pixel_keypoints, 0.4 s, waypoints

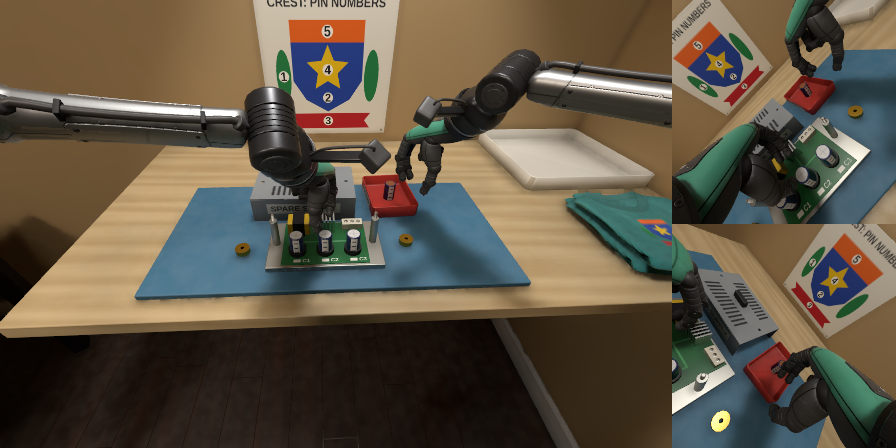R 150 -82 535, 0 75 66, -43 -59 68, 38, tips 15 20 124, 24 73 125, 6 73 125, -10 40 66, -21 39 59. L -26 -11 481, 0 75 66, -21 65 -73, 27, tips 14 -25 124, 25 -69 126, 6 -66 125, -10 -43 56, -22 -42 51. Base. Head -3 33. Camera 395, 1 -76 -65

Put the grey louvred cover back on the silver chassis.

R639357291626481319604454327t501500499i500500500m500500500r500500500l500500500 L464325689468428658470407657t501502500i499498500m500496500r500502507l501503508 B500500500
